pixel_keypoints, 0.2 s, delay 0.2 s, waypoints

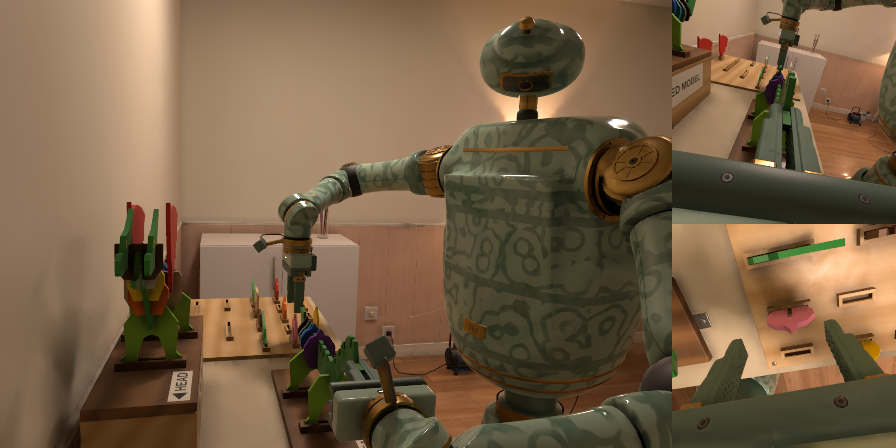R -96 183 1150, -4 99 12, -27 -13 95, 74. L 28 192 645, -23 -14 96, 97 1 24, 6. Base. Camera 428, 4 -99 -12

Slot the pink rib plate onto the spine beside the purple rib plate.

R460547507462631507456613507 L551788500528716499513718501 B500500500
